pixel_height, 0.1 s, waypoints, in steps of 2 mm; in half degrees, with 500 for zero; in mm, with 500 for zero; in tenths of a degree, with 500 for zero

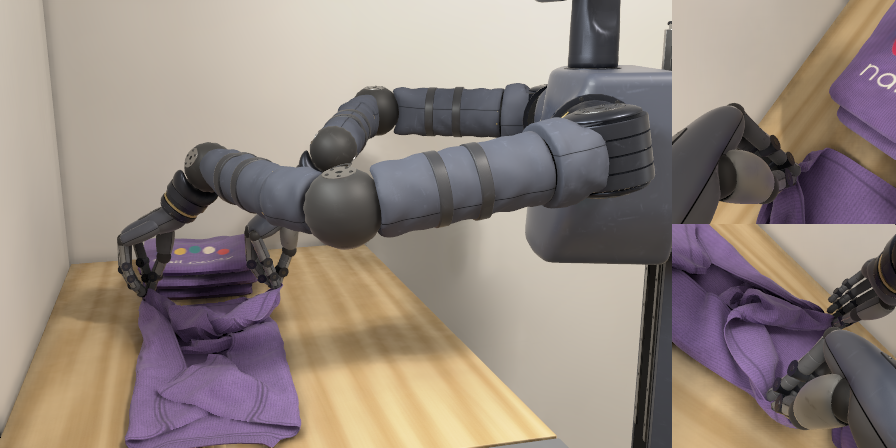R -102 360 1142, 0 100 0, -96 0 -29, 0, tips 13 42 124, 21 45 124, 2 49 126, -13 47 122, -27 49 109. L -298 367 1155, -6 100 -1, 98 6 -20, 0, tips 13 -43 124, 21 -47 125, 2 -50 127, -13 -47 122, -28 -49 110. Base. Camera 1226, 0 23 97, 100 2 0

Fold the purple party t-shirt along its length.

R278274435500499500500t507533483i497484492m503490495r500500500l500500500 L136279434500495504500t507467482i498517491m503512493r500500500l500500500 B500500499
